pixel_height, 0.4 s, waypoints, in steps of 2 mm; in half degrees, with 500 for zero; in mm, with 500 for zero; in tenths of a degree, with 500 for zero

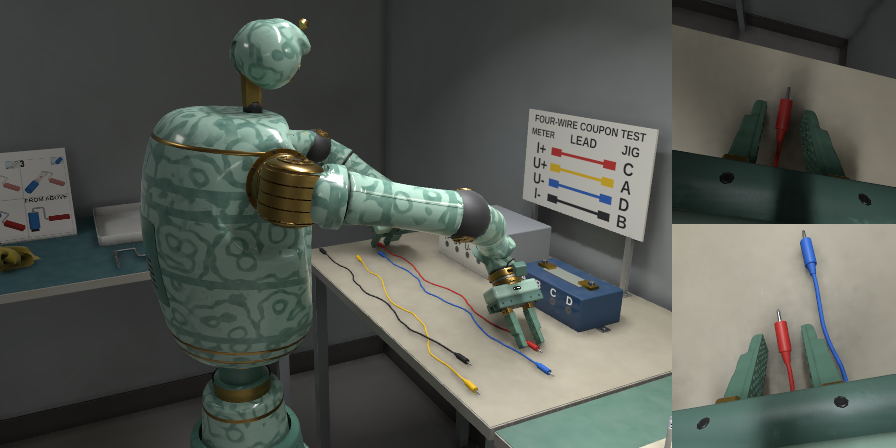R 389 626 1143, 26 76 -60, -92 0 -39, 33. L 123 626 1763, -26 75 60, 92 0 40, 33. Base. Camera 1492, -1 31 95, 100 2 0

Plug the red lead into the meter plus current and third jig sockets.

R529342430500500500499 L380243430500500500501 B500500500
